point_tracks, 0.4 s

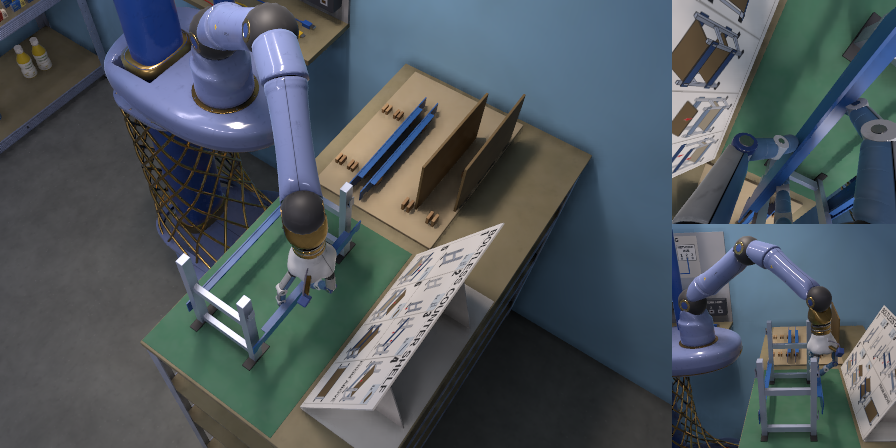R -36 124 1293, 7 57 82, -80 -45 39, 84, tips 0 10 134, 63 34 147, -61 33 147. Base. Camera 1259, 1 -55 -83
0: (310.1, 253.9, 1.195)
1: (337.9, 300.3, 1.273)
2: (295.3, 273.9, 1.313)
3: (0.000, 0.010, 0.134)
4: (0.063, 0.034, 0.147)
5: (-0.061, 0.033, 0.147)
base: (0.000, 0.000, 0.000)

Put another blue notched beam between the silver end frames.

0: (301.4, 248.8, 1.217)
1: (332.0, 297.1, 1.286)
2: (290.2, 273.2, 1.333)
3: (0.000, 0.018, 0.126)
4: (0.062, 0.028, 0.148)
5: (-0.059, 0.027, 0.148)
